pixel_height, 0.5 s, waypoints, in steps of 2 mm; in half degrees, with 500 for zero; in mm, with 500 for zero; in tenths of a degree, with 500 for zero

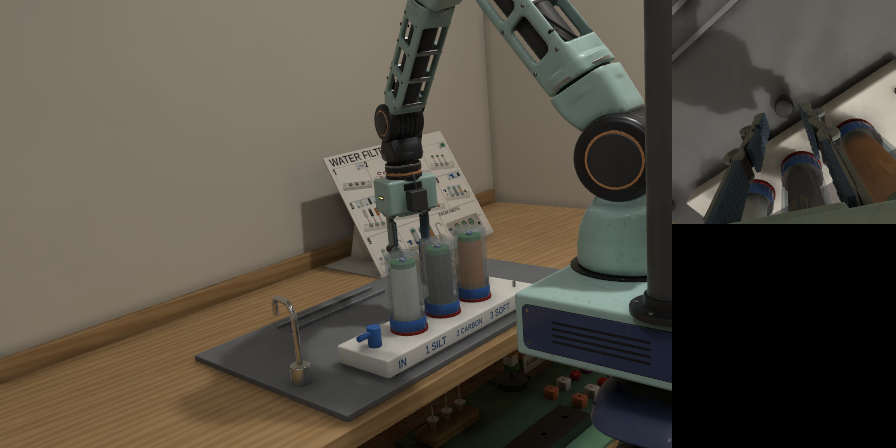R 96 405 1281, 0 100 1, 92 -1 39, 40. Base. Camera 1353, -2 22 97, 99 11 0

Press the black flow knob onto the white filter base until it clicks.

R414298452499500500500
